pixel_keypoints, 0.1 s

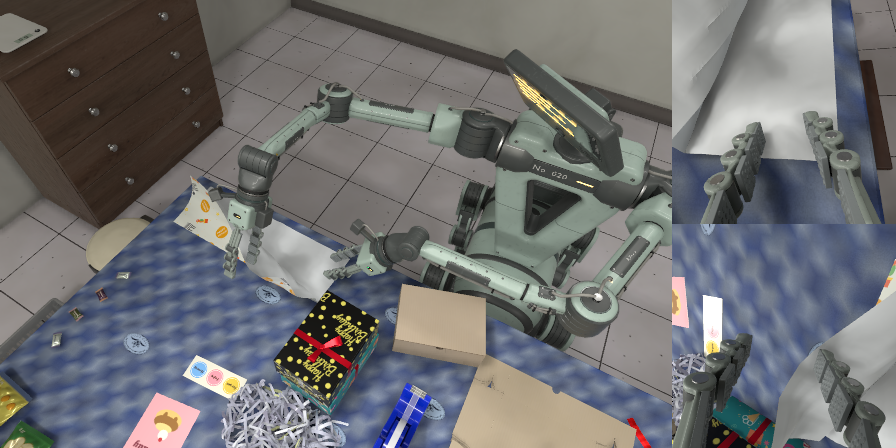R -208 85 1002, -23 85 48, 46 -34 82, 62. L -2 101 1118, -67 25 70, 33 -75 57, 40. Camera 972, 1 -61 -79

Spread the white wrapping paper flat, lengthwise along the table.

R404511494385591500412562502 L532547505501550503495576507
